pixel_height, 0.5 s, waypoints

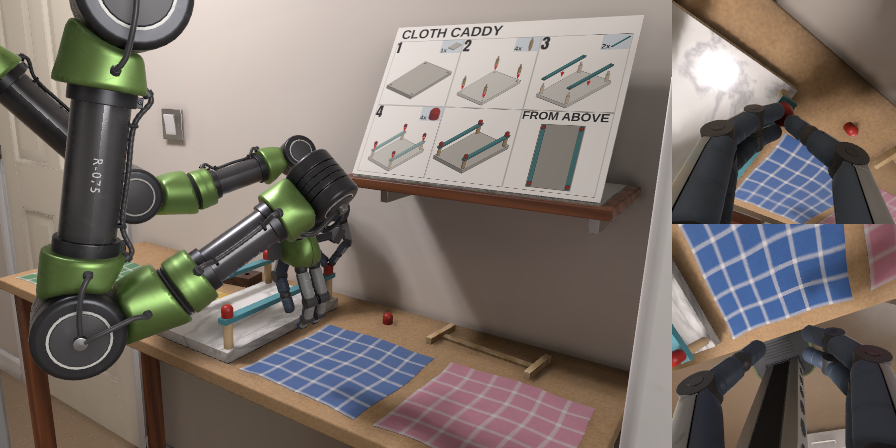R -57 354 851, 2 99 13, 61 9 -79, 34, tips 0 -26 146, 12 25 147, -12 25 147. L -14 383 1215, 0 100 1, 99 0 -12, 1, tips 0 9 145, 12 -9 147, -12 -9 146. Base. Camera 501, 0 24 97, 100 -1 0

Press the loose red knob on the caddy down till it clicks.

R298309147500500500501t500500500i500500500m500500500 L327262109500500500499t500500500i500503500m500504500 B500500500
